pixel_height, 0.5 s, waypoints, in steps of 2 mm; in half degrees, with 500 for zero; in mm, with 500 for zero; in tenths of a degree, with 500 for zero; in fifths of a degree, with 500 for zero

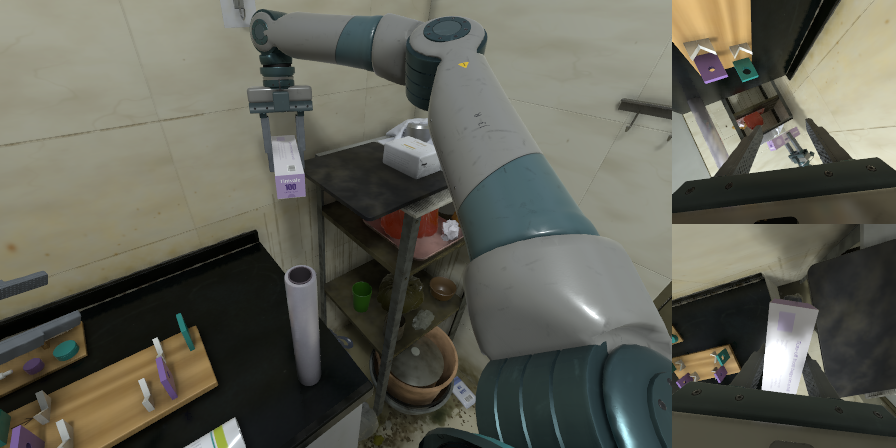R -113 295 650, 2 99 -12, 98 1 21, 57. L -419 353 299, 46 29 84, -76 -35 54, 80. Base. Head -41 35. Camera 1384, 0 58 81, 100 0 0

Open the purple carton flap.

R252187524496532500497 L158260514511480466500 B500500500
